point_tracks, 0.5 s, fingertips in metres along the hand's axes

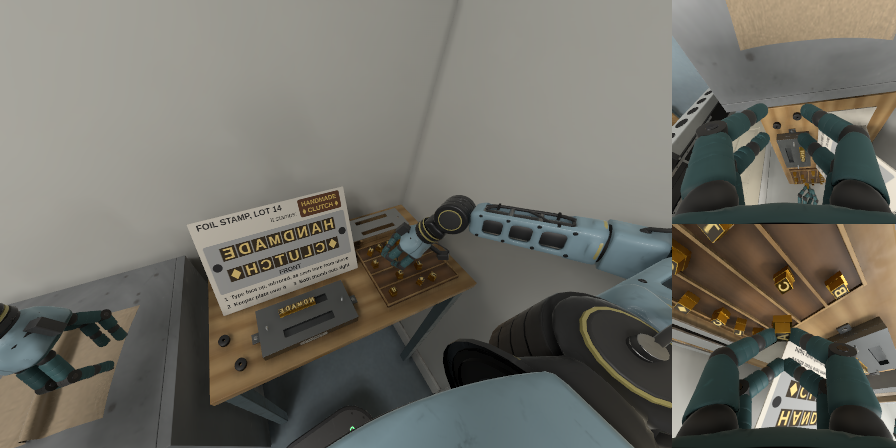R 153 90 633, -43 50 75, -37 66 -65, 8, tips 18 -13 130, 19 11 131, -19 5 128, -19 -5 128. L -407 224 390, 28 63 72, -22 -69 69, 33, tips 19 25 131, 19 -24 131, -19 -24 131, -19 24 131. Base. Head -28 45. Camera 1453, 0 -71 -71
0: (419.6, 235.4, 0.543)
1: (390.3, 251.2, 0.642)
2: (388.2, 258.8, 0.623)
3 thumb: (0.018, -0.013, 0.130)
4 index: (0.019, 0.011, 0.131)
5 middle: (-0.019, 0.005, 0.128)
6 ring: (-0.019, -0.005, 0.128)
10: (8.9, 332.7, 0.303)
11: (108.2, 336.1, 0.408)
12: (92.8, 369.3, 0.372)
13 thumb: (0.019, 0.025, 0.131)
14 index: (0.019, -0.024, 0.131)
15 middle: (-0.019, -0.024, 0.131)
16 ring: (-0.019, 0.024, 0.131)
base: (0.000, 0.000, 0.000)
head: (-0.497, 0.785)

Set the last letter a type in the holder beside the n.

0: (361.9, 248.8, 0.515)
1: (336.8, 273.7, 0.590)
2: (338.0, 280.4, 0.576)
3 thumb: (0.018, 0.007, 0.119)
4 index: (0.019, -0.018, 0.112)
5 middle: (-0.019, -0.018, 0.113)
6 ring: (-0.019, 0.017, 0.113)
10: (8.5, 332.9, 0.303)
11: (108.1, 336.2, 0.408)
12: (92.7, 369.4, 0.371)
13 thumb: (0.019, 0.024, 0.131)
